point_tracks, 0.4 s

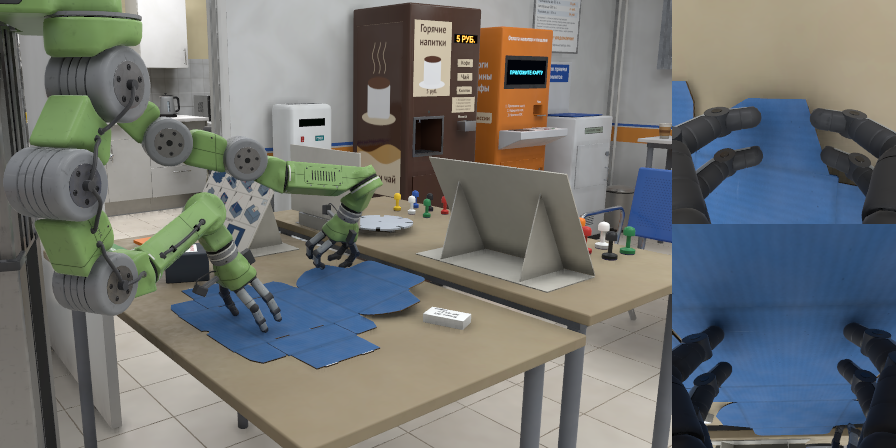R -172 189 1391, 34 82 47, -62 -17 76, 101, tips 19 -58 146, 18 59 146, -18 58 147, -18 -58 147. L -29 107 1708, -38 83 41, 76 3 65, 36, tips 18 27 131, 18 -25 130, -18 -25 130, -18 40 132. Base. Camera 510, 0 -98 -22
0: (230.4, 267.8, 1.336)
1: (269.6, 320.3, 1.345)
2: (239.6, 304.5, 1.438)
3: (0.019, -0.058, 0.146)
4: (0.018, 0.059, 0.146)
5: (-0.018, 0.058, 0.147)
6: (-0.018, -0.058, 0.147)
10: (341.6, 226.1, 1.658)
11: (331.9, 264.0, 1.726)
12: (315.3, 264.2, 1.689)
13: (0.018, 0.027, 0.131)
14: (0.018, -0.025, 0.130)
15: (-0.018, -0.025, 0.130)
16: (-0.018, 0.040, 0.132)
base: (0.000, 0.000, 0.000)

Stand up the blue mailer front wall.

0: (230.2, 275.1, 1.337)
1: (269.4, 327.7, 1.345)
2: (239.7, 311.4, 1.440)
3: (0.020, -0.055, 0.148)
4: (0.018, 0.063, 0.147)
10: (336.0, 216.5, 1.669)
11: (331.0, 259.4, 1.719)
12: (311.5, 257.3, 1.687)
13: (0.018, 0.028, 0.131)
14: (0.018, -0.028, 0.131)
15: (-0.018, -0.028, 0.131)
16: (-0.018, 0.021, 0.128)
